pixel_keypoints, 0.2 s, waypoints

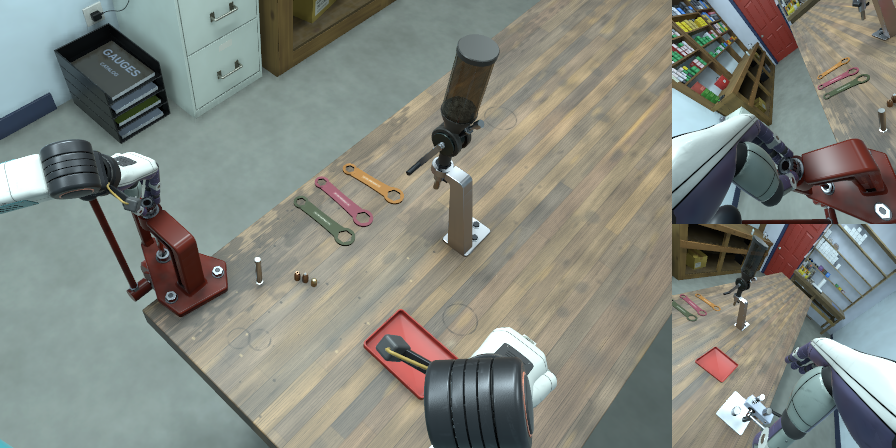R 157 180 680, -6 58 81, 68 -57 46, 93, tips 15 -10 122, 21 103 119, 4 105 123, -13 105 119, -28 101 98. L -333 -37 1091, -5 58 81, -39 74 -56, 17, tips 15 -31 122, 23 -63 123, 4 -64 123, -12 -58 120, -28 -61 108. Camera 1085, 6 -58 -81

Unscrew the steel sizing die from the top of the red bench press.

R672672501 L299397501311472504313458498t504484494i498509498m500505498r500500500l500499500
